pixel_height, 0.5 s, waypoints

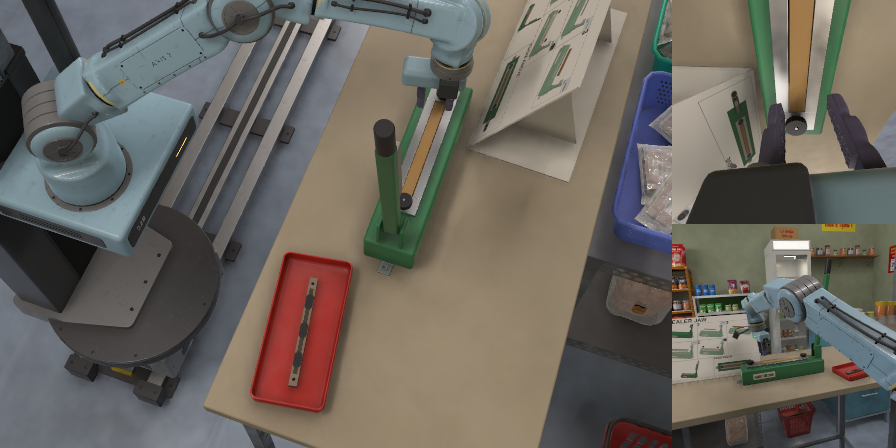R 154 1205 854, -1 100 -8, -99 0 16, 37. Base. Camera 1329, -3 89 46, 100 3 0

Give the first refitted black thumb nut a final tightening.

R454076125510464499500 B500500500
